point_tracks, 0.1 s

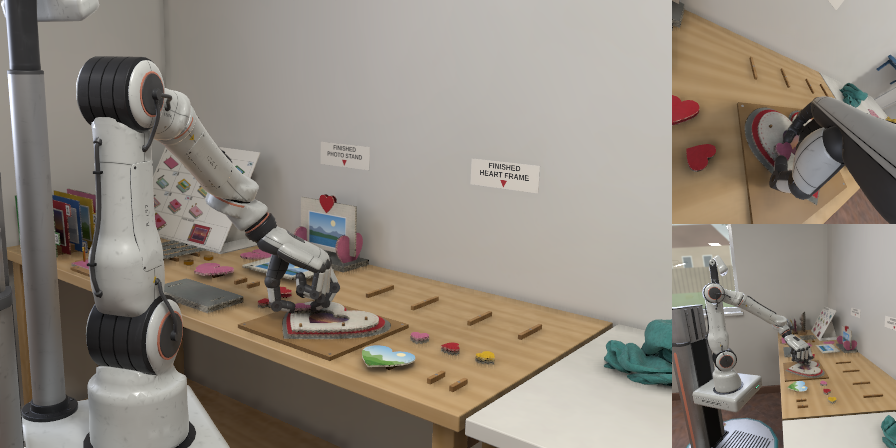R -66 181 1561, 2 98 21, 99 -5 16, 14, tips 24 41 155, 25 90 156, 9 63 94, -14 59 84, -31 57 76. Base. Camera 1310, 1 -98 -21
0: (301.1, 254.9, 1.535)
1: (294.1, 312.9, 1.558)
2: (311.0, 311.7, 1.563)
3: (0.024, 0.041, 0.155)
4: (0.025, 0.090, 0.156)
5: (0.009, 0.063, 0.094)
6: (-0.014, 0.059, 0.084)
7: (-0.031, 0.057, 0.076)
base: (0.000, 0.000, 0.000)

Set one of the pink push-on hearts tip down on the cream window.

0: (300.8, 255.6, 1.535)
1: (297.4, 313.3, 1.559)
2: (307.2, 312.6, 1.562)
3: (0.025, 0.046, 0.154)
4: (0.026, 0.085, 0.155)
5: (0.009, 0.064, 0.092)
6: (-0.015, 0.060, 0.081)
7: (-0.031, 0.058, 0.074)
